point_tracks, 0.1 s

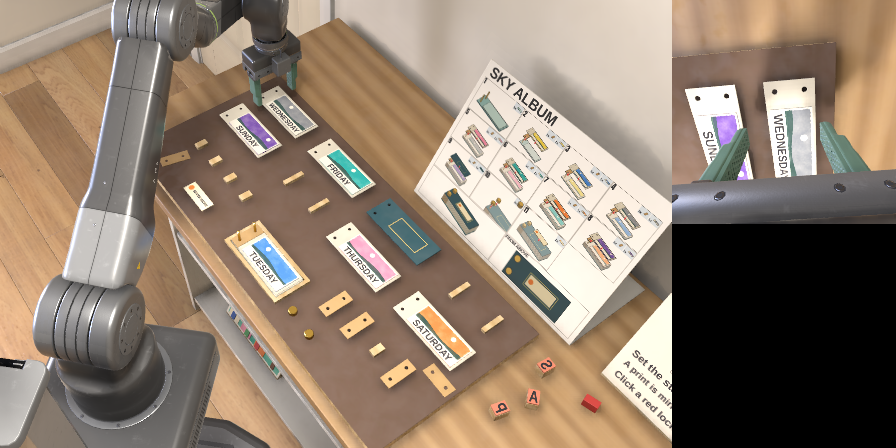R -127 -275 1631, 0 60 80, 81 -47 36, 73. Base. Camera 1208, 0 -60 -80
0: (270.0, 44.2, 1.536)
1: (254.8, 99.1, 1.615)
2: (292.2, 80.7, 1.648)
base: (0.000, 0.000, 0.000)

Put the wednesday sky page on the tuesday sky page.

0: (270.7, 43.4, 1.550)
1: (255.8, 97.6, 1.629)
2: (292.8, 79.2, 1.662)
